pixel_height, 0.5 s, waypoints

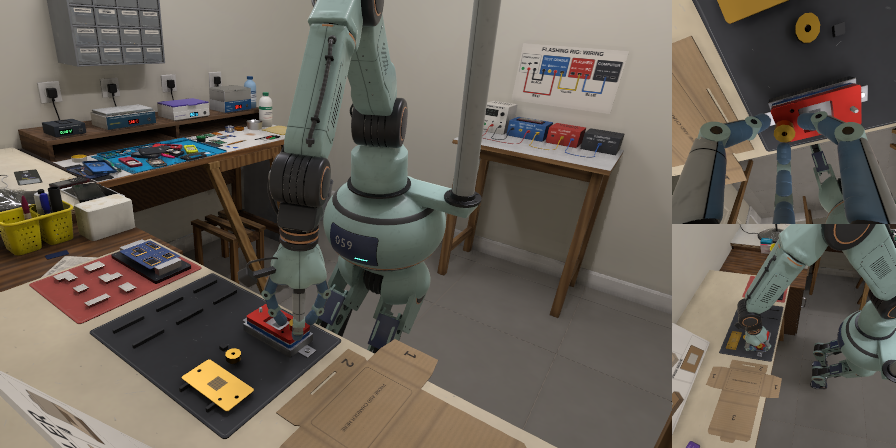R -39 464 624, 0 100 0, -12 0 99, 37, tips 0 -26 146, 23 13 147, -23 13 146. Base. Camera 514, 2 41 91, 100 -6 0

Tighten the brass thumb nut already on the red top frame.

R295321050500389500501t500500500i501500500m500500500 B500500500
